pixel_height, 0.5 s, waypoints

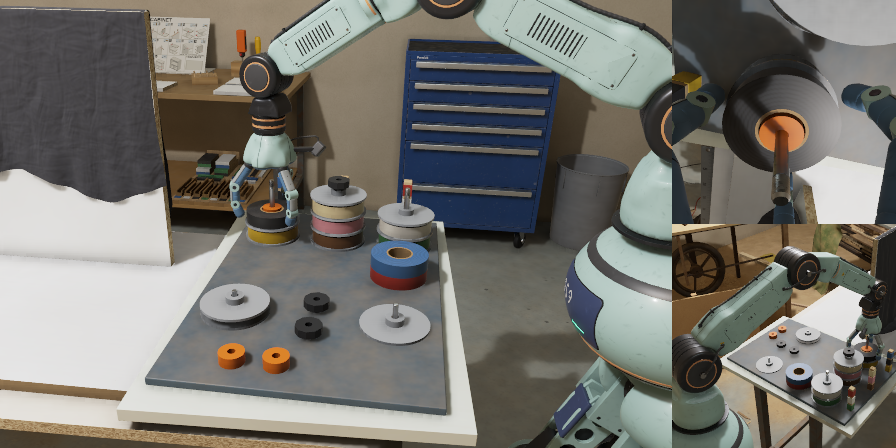R -114 432 1042, 1 100 0, -37 0 -93, 103, tips 0 -61 147, 52 30 147, -51 29 147. Base. Camera 554, 1 41 91, 100 -2 0

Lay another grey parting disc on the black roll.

R270187165500500500475t500515500i489494500m510494500
